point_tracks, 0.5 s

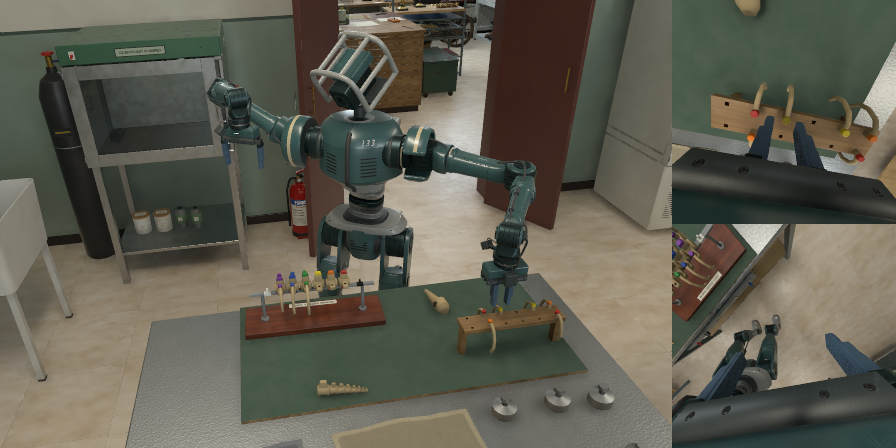R -292 -196 1733, 3 87 49, -93 -15 33, 110. L 449 209 1481, 3 87 49, 99 -11 12, 28. Base. Camera 1079, -3 -87 -49
0: (239.1, 125.8, 1.674)
1: (261.6, 164.0, 1.711)
2: (226.0, 159.6, 1.754)
10: (504.6, 262.8, 1.422)
11: (507.6, 298.3, 1.484)
12: (490.9, 300.5, 1.478)
base: (0.000, 0.000, 0.000)

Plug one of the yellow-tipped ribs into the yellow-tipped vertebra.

0: (239.1, 125.7, 1.674)
1: (261.7, 163.9, 1.711)
2: (226.0, 159.5, 1.754)
10: (505.8, 264.9, 1.424)
11: (508.9, 300.2, 1.486)
12: (492.2, 302.5, 1.480)
